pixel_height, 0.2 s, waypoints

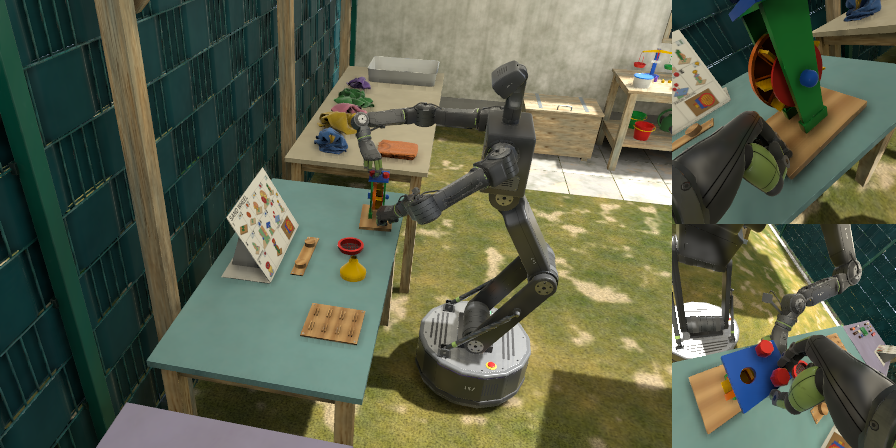R 179 1054 2168, 0 100 0, 46 0 -89, 36, tips 15 21 124, 23 72 125, 6 73 125, -10 40 66, -21 39 60. L 241 1254 2078, 3 95 32, 89 12 -45, 0, tips 21 -44 80, 17 -47 124, 6 -44 75, -10 -40 66, -22 -38 60. Base. Camera 1282, 1 52 86, 100 -2 0

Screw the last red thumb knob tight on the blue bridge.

R371172227500500500492t500505500i500496500m500496500r500500499l501500499 L385226015498499499500t500499501i499498501m500500500r500500501l500500500 B500500500
